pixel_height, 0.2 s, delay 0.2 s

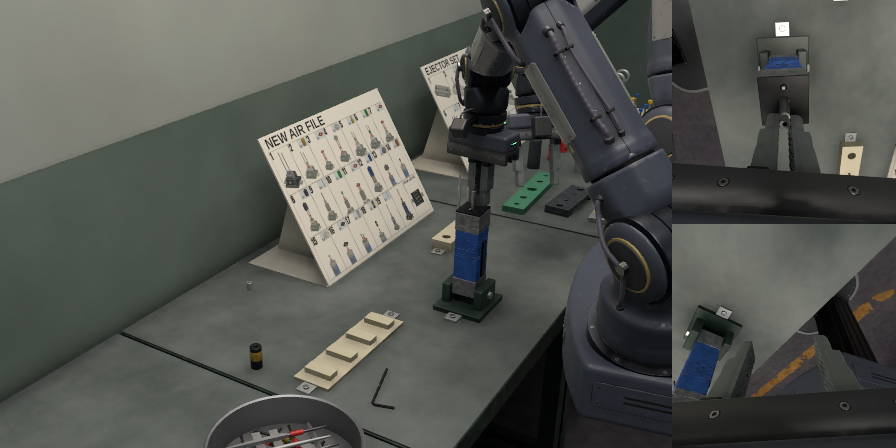R 362 540 1399, 4 94 -34, 99 0 12, 55. L 235 522 1274, 0 100 0, -76 0 66, 9. Base. Camera 721, -1 41 91, 100 2 0

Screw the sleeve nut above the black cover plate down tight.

R536178181 L480197199499587499515
